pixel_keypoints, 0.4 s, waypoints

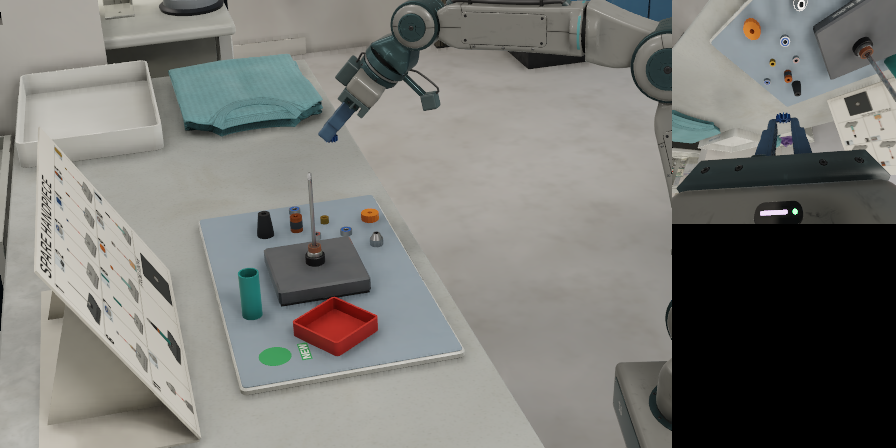R -9 -145 1711, -58 64 51, -26 45 -85, 19. Base. Camera 852, -5 -88 -47

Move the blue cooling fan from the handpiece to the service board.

R550337562508409555504416565 B500500500
